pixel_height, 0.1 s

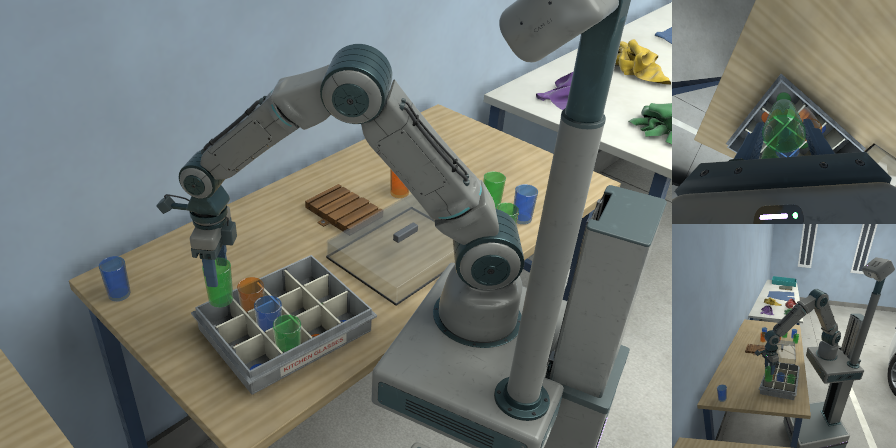R -244 906 1084, 0 100 0, 16 0 99, 55. Base. Camera 1076, -1 59 81, 100 1 0

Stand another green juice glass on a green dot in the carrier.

R217283136500500500492 B500500500
